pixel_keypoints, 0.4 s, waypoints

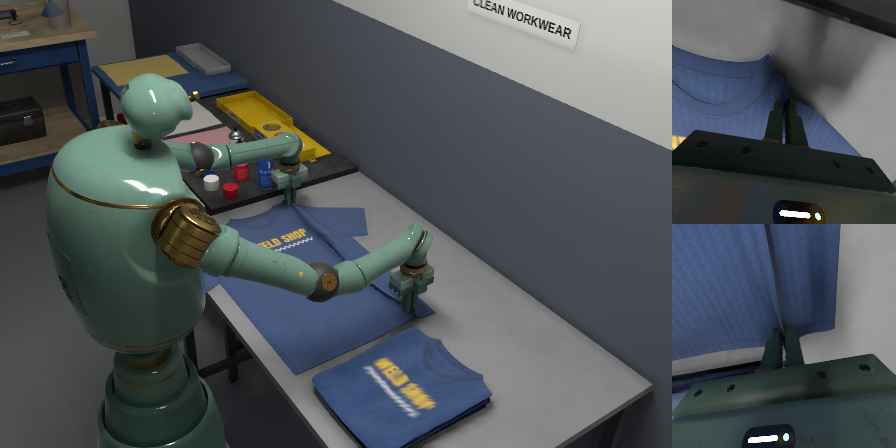R 192 219 1787, -1 84 55, 83 -29 47, 6. L -149 -73 2216, -1 83 56, 83 -30 47, 6. Base. Camera 1194, 3 -84 -55

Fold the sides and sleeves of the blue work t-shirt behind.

R577550489568610488578603490 L453400492458448492449452490 B500500500
